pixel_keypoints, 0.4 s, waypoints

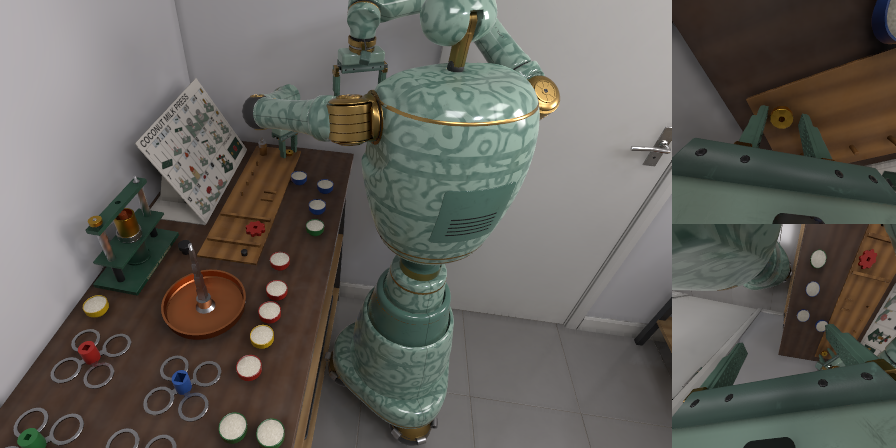R 60 -344 1161, -3 74 67, -96 17 -22, 110. L -172 -264 1579, -4 75 67, -65 49 -58, 44. Base. Camera 892, 4 -74 -67

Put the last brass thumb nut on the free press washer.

R524240500 L451346501450393508454390493 B500500500
